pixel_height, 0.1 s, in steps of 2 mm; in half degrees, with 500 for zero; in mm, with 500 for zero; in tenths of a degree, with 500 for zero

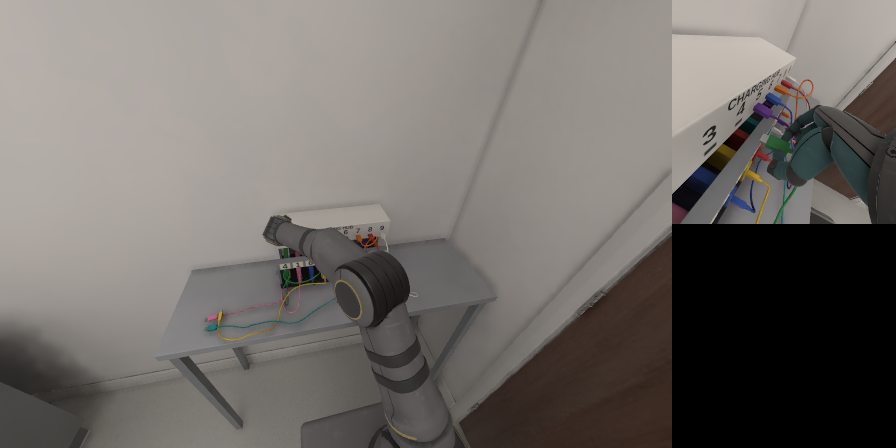R -41 509 535, -1 94 35, 99 -5 15, 6, tips 15 26 90, 15 50 92, 5 38 53. Base. Camera 1542, 0 59 81, 100 0 0

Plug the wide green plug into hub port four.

R323249515497505499494t500506498i501495497m500500500 B500500500
